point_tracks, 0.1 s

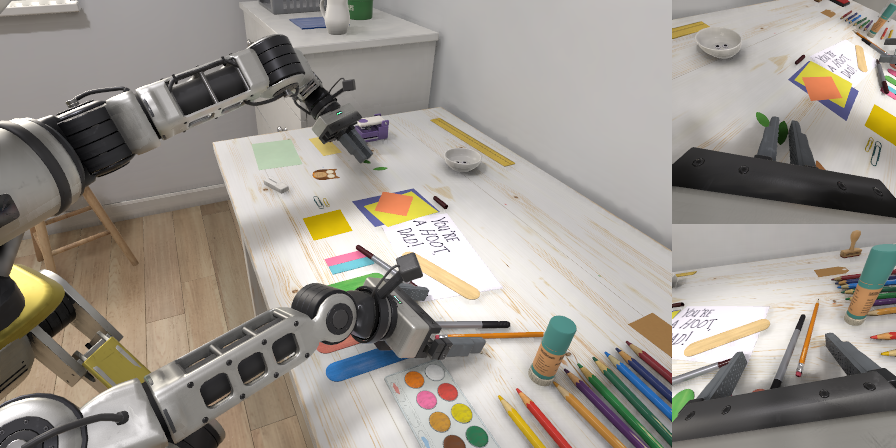R 156 133 616, 82 15 56, 45 44 -78, 110. L 64 -158 988, 63 77 -7, -63 46 -63, 15. Camera 488, -1 -81 -58
0: (380.6, 313.9, 0.548)
1: (417.0, 290.9, 0.666)
2: (476.6, 346.5, 0.565)
10: (329.7, 114.4, 0.996)
11: (358.3, 156.7, 0.977)
12: (367.3, 151.2, 0.999)

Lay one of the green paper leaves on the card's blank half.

0: (380.8, 315.2, 0.550)
1: (417.0, 293.0, 0.667)
2: (476.6, 348.2, 0.566)
10: (334.6, 119.3, 0.970)
11: (365.0, 162.4, 0.952)
12: (373.6, 156.6, 0.974)
